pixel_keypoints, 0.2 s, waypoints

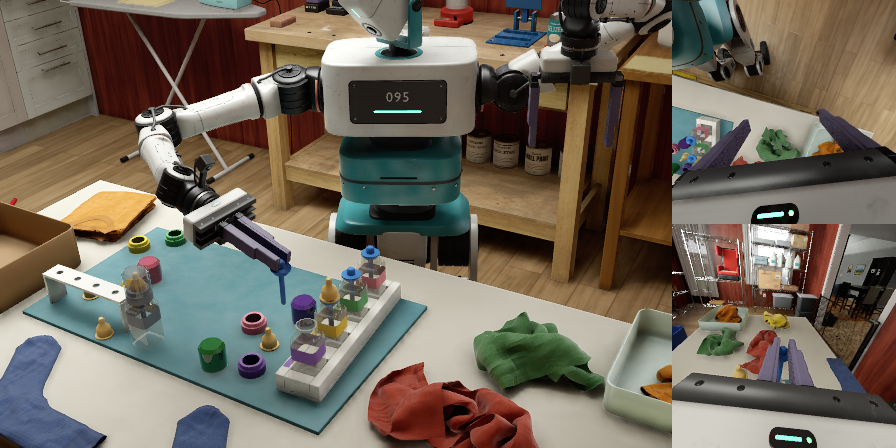R -95 56 1285, 75 47 -46, -65 43 -62, 15. L 444 -161 1475, 5 88 48, 99 1 -13, 128. Base. Camera 916, -5 -88 -48

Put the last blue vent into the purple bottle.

R408519499466561498453573500 L737282500 B500500500
